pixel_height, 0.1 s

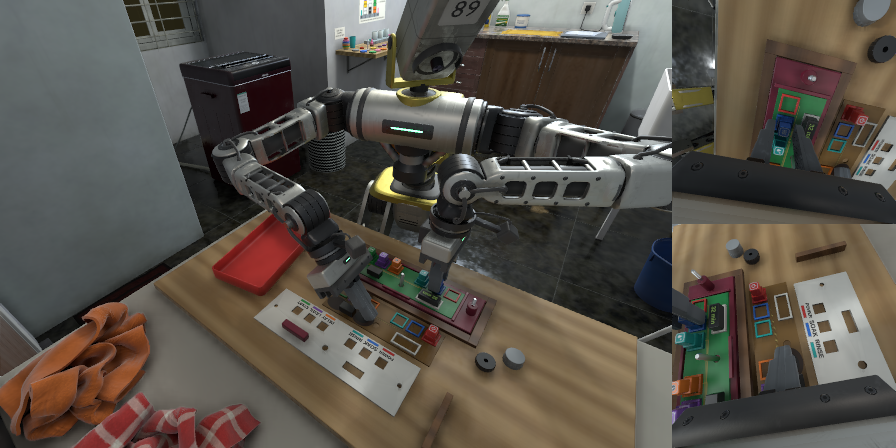R 44 473 374, 49 79 -37, -59 -2 -81, 0. L 176 451 428, 0 100 0, -60 -1 -80, 25. Base. Camera 508, -2 60 80, 100 3 0

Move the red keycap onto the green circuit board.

R366317015504500503501 L438276065500500500500
